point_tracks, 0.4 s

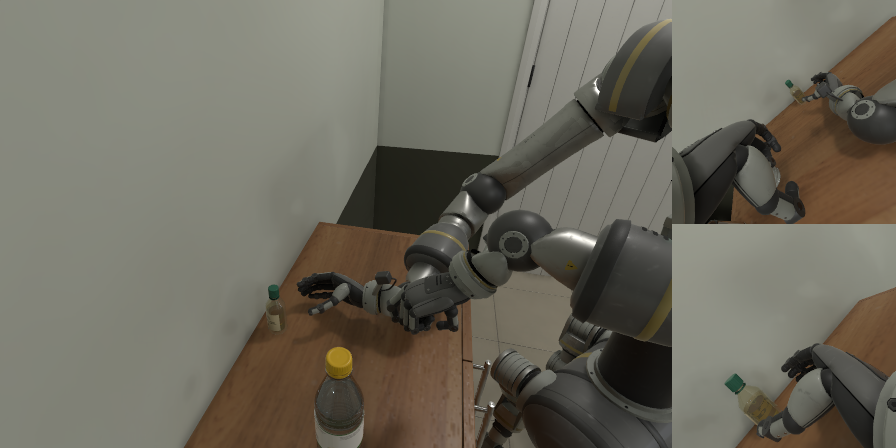R -56 145 759, -92 33 -19, -34 -49 80, 64, tips 13 1 104, 18 77 105, 3 78 105, -10 78 102, -23 78 91. L 127 155 574, 1 85 52, 98 9 -16, 27, tips 13 -12 91, 13 -67 91, 5 -36 62, -8 -34 56, -18 -33 50. Camera 581, -1 -85 -52
0: (362.2, 274.8, 0.782)
1: (313.1, 310.7, 0.725)
2: (301.2, 283.3, 0.793)
3: (0.013, 0.001, 0.104)
4: (0.018, 0.077, 0.105)
5: (0.003, 0.078, 0.105)
6: (-0.010, 0.078, 0.102)
7: (-0.023, 0.078, 0.091)
10: (429.6, 262.3, 0.511)
11: (436.1, 328.8, 0.570)
12: (404.3, 324.7, 0.577)
13: (0.013, -0.012, 0.091)
14: (0.013, -0.067, 0.091)
15: (0.005, -0.036, 0.062)
16: (-0.008, -0.034, 0.056)
17: (-0.018, -0.033, 0.050)

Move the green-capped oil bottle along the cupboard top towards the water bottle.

0: (345.7, 283.5, 0.778)
1: (295.1, 320.4, 0.721)
2: (284.5, 291.9, 0.789)
5: (0.003, 0.077, 0.105)
7: (-0.024, 0.079, 0.090)
10: (429.5, 262.5, 0.511)
11: (436.0, 328.9, 0.570)
12: (404.1, 324.8, 0.578)
13: (0.013, -0.012, 0.090)
15: (0.005, -0.036, 0.063)
17: (-0.017, -0.032, 0.050)
